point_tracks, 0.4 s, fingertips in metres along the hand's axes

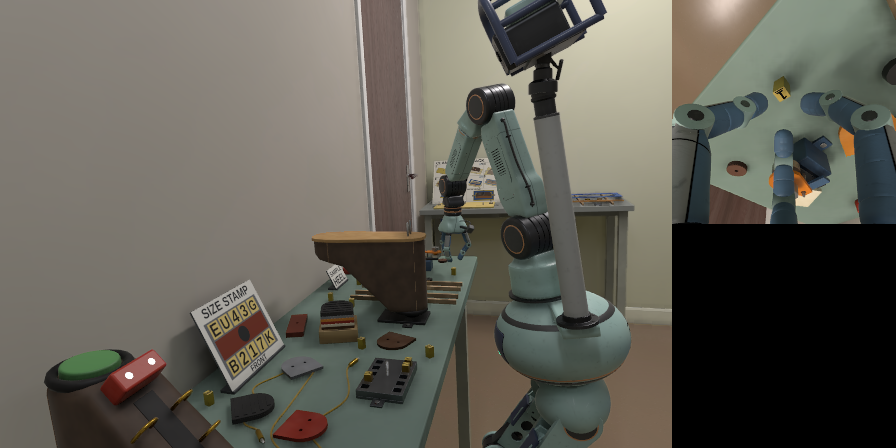R 409 114 1630, 6 98 21, -100 4 9, 32, tips 0 -24 147, 21 12 146, -21 12 146. Base. Camera 485, -8 -98 -17
0: (451.6, 222.0, 1.604)
1: (459.3, 255.1, 1.627)
2: (444.1, 255.6, 1.632)
3 thumb: (0.000, -0.024, 0.147)
4 index: (0.021, 0.012, 0.146)
5 middle: (-0.021, 0.012, 0.146)
base: (0.000, 0.000, 0.000)

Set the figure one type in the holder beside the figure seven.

0: (451.8, 224.9, 1.605)
1: (459.6, 258.0, 1.629)
2: (444.3, 258.5, 1.634)
4 index: (0.021, 0.013, 0.146)
